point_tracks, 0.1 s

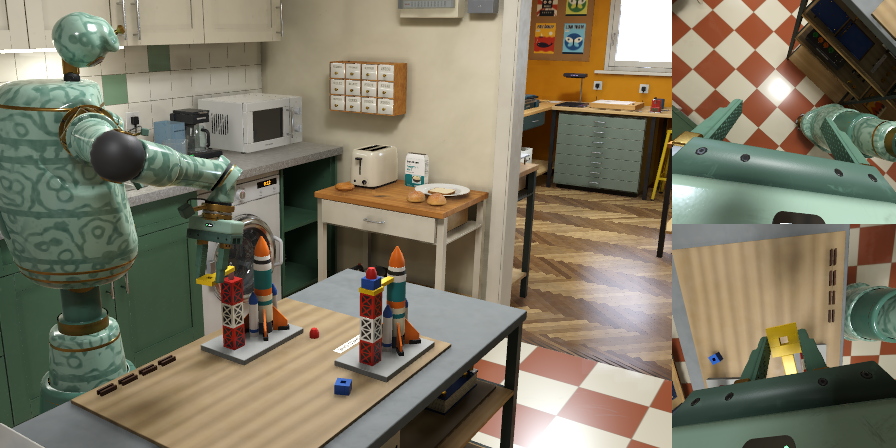R -265 108 1506, -12 99 4, -90 -12 43, 39. L -609 -136 2278, 50 84 20, -8 27 -96, 110. Base. Camera 759, 0 -96 -27
0: (215.6, 218.0, 1.502)
1: (220.8, 276.6, 1.494)
2: (197.8, 272.3, 1.519)
10: (123.1, 147.7, 2.254)
11: (136.9, 184.8, 2.215)
12: (150.7, 175.9, 2.340)
base: (0.000, 0.000, 0.000)

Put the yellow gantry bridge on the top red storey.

0: (227.5, 201.5, 1.538)
1: (229.6, 258.4, 1.531)
2: (211.6, 254.8, 1.554)
10: (123.2, 147.7, 2.254)
11: (137.0, 184.8, 2.216)
12: (150.8, 176.0, 2.340)
